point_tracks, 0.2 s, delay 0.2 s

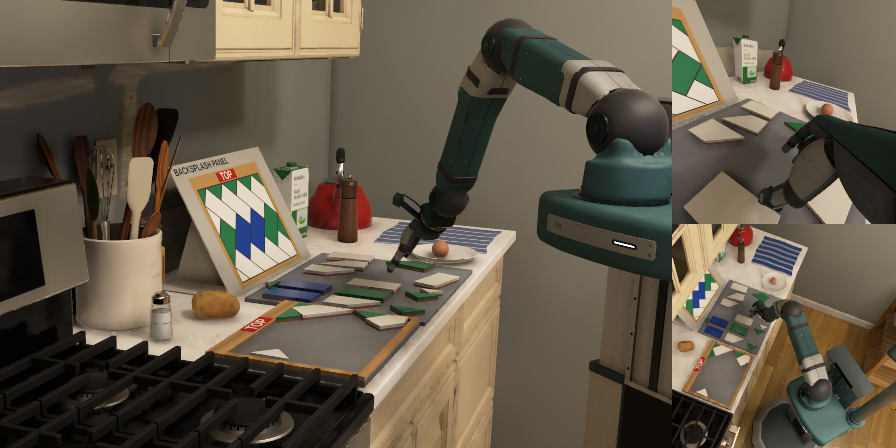R 128 83 2015, -53 80 28, 20 -20 96, 40, tips 15 9 125, 15 84 126, 6 43 74. Base. Camera 540, 3 -98 -20
0: (423.9, 217.1, 1.981)
1: (391.6, 264.4, 1.986)
2: (395.4, 257.9, 2.043)
3: (0.015, 0.009, 0.125)
4: (0.015, 0.084, 0.126)
5: (0.006, 0.043, 0.074)
base: (0.000, 0.000, 0.000)

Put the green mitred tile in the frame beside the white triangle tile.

0: (449.2, 216.1, 2.066)
1: (413.9, 257.8, 2.084)
2: (421.6, 252.3, 2.138)
4: (0.015, 0.083, 0.126)
